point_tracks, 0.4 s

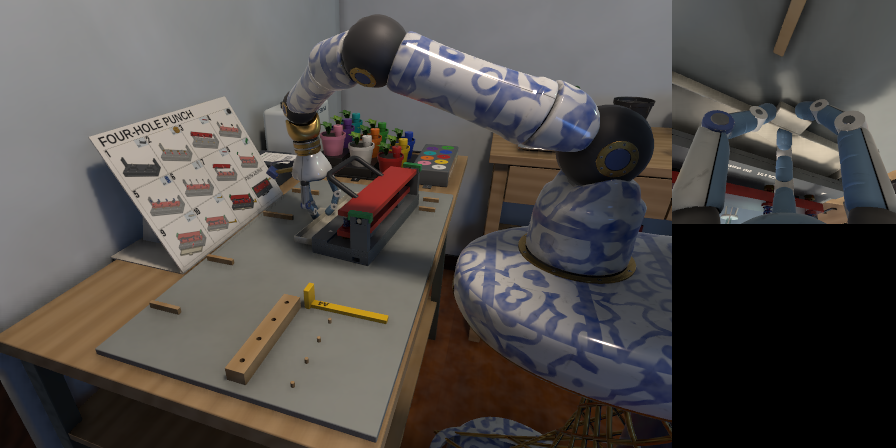R -40 -31 1004, 15 88 44, 45 -46 77, 23, tips 0 -17 146, 18 12 146, -17 11 146. Base. Camera 453, -3 -89 -45
0: (309.6, 163.0, 0.951)
1: (314.0, 214.3, 0.987)
2: (322.6, 206.4, 1.020)
3: (0.000, -0.017, 0.146)
4: (0.018, 0.012, 0.146)
5: (-0.017, 0.011, 0.146)
base: (0.000, 0.000, 0.000)

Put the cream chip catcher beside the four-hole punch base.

0: (310.7, 162.6, 0.949)
1: (316.2, 212.6, 0.991)
2: (321.8, 207.5, 1.013)
3: (-0.001, -0.008, 0.141)
4: (-0.003, 0.004, 0.135)
5: (0.004, 0.003, 0.135)
